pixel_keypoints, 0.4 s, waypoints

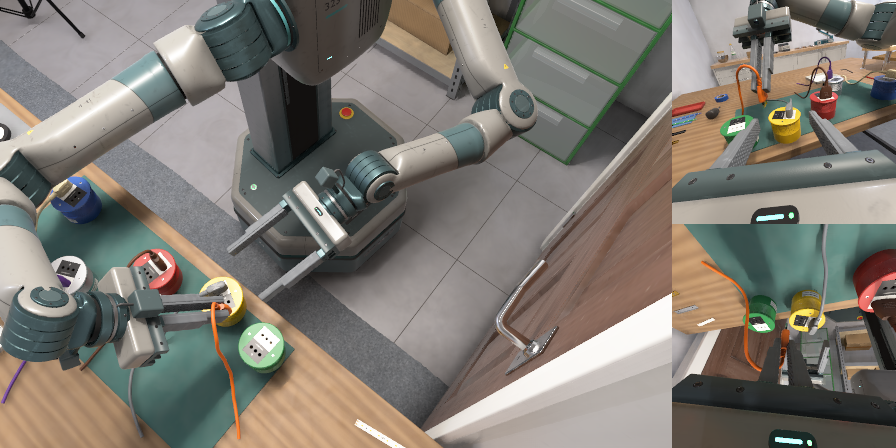R -185 132 832, 62 6 78, -41 -82 39, 13. L -143 80 907, -79 62 -2, -58 -73 35, 90. Camera 1719, 0 -43 -90

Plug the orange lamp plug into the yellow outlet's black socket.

R314631515383632516380614511 L462520512
